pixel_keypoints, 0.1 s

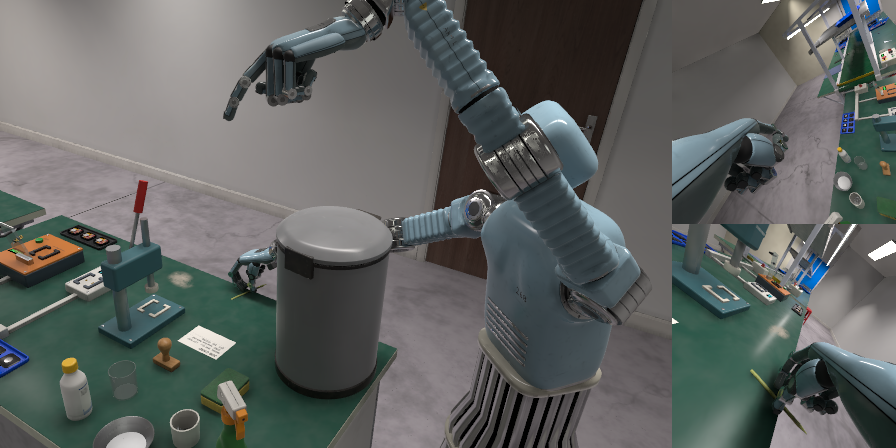R -259 184 1475, -2 93 37, -87 -20 45, 20, tips 16 71 127, 26 108 128, 7 107 127, -9 63 72, -20 61 63. L -79 -164 741, -6 90 43, 96 -6 27, 0, tips 34 -119 86, 32 -167 127, 6 -63 69, -9 -58 63, -21 -58 57. Camera 840, 6 -90 -43

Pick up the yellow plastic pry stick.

R414535503421593502409586506t500498500i500500500m500500500r500500500l500500500 L448205500453334500440334500i500500500m500501500r500500501l500500500
